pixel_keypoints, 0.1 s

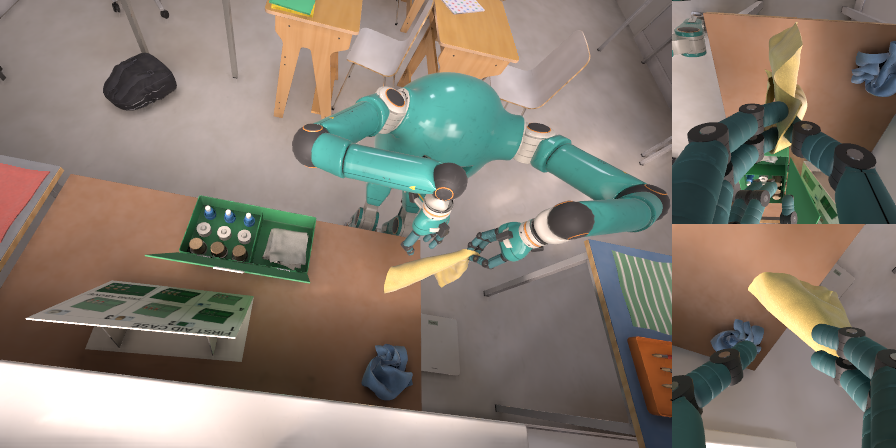R 214 55 784, 1 58 82, 88 -40 28, 42, tips 0 -30 145, 12 29 147, -12 29 146. L 353 80 789, -41 37 83, -11 88 -45, 0, tips 0 4 147, 12 -5 147, -12 -6 148. Base. Camera 1028, 18 -43 -89

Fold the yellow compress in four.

R595489500572539499594522501t500499500i500501500m500500500 L678522500t500489495i500507498m500509496
